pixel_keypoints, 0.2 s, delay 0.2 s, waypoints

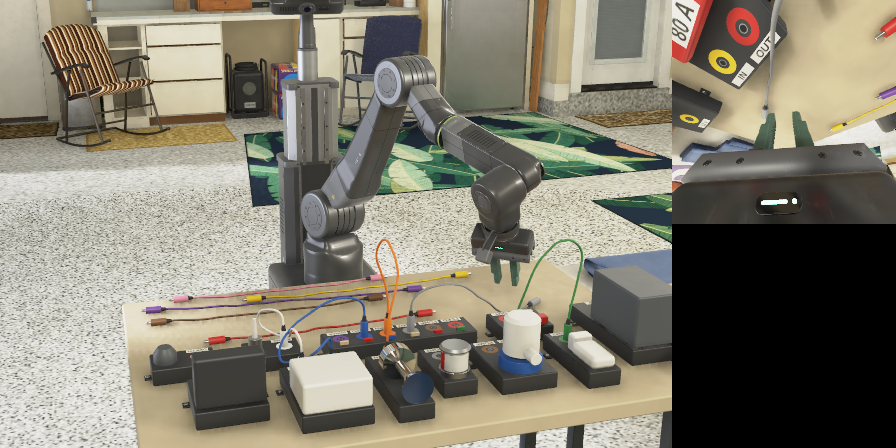R 335 105 1791, 20 72 66, -90 -13 41, 24. Base. Camera 710, -1 -95 -30

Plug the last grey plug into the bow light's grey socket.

R674539517703588516684580522 B500500500
